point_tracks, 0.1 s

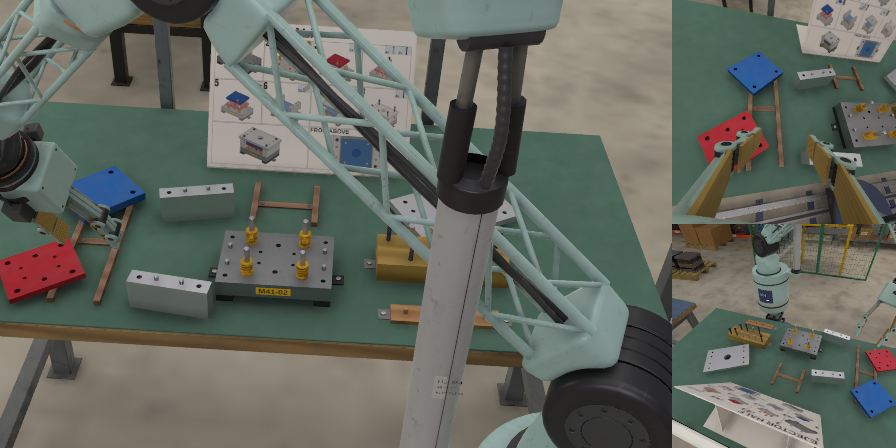R -417 14 1457, 20 42 89, 97 8 -25, 89. Base. Camera 1069, 5 -78 -63
0: (49.8, 199.6, 1.350)
1: (55.9, 229.1, 1.470)
2: (114.2, 234.2, 1.443)
base: (0.000, 0.000, 0.000)

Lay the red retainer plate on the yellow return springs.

0: (40.2, 196.4, 1.368)
1: (35.6, 236.6, 1.482)
2: (113.3, 232.1, 1.456)
